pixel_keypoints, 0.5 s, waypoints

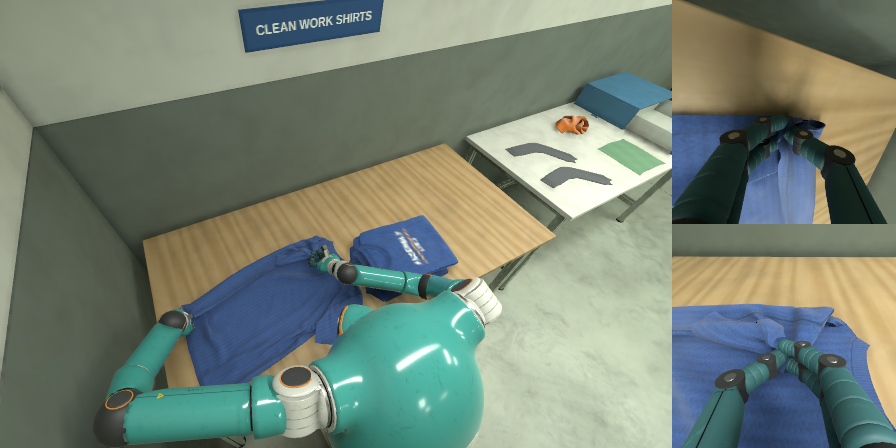R -87 131 1277, -54 -17 83, 79 -45 42, 0, tips 0 -5 146, 12 1 147, -12 6 147. L -520 336 1092, -28 26 92, -48 -87 9, 0, tips 0 7 146, 12 -4 148, -12 -5 147. Base. Camera 1099, 4 -64 -76

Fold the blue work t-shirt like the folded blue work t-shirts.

R494561500477550500481547500t500501496i500504498m500501497 L344646499348641499351648499t500496495i500500496m500499497 B500500500
